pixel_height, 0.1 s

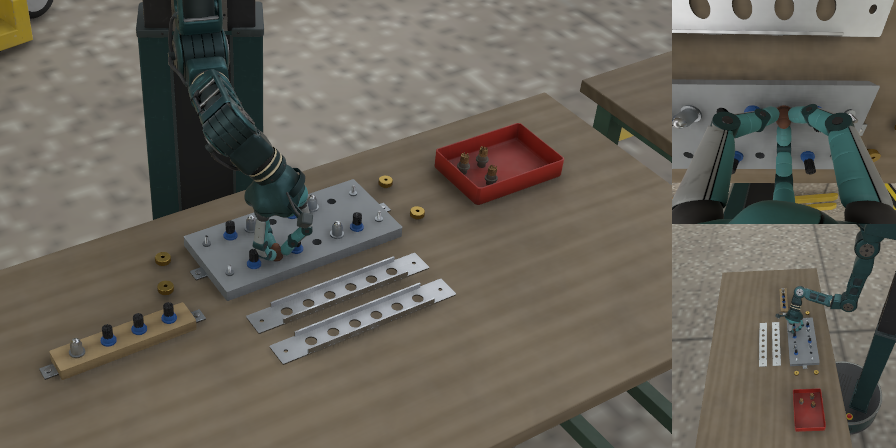R -55 1189 1414, 0 100 0, -100 0 -3, 14, tips 0 -15 151, 13 7 151, -13 7 151. Base. Camera 1229, 2 63 78, 100 -4 0

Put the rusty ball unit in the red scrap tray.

R275243048500500500487t500504498i492496496m508495496
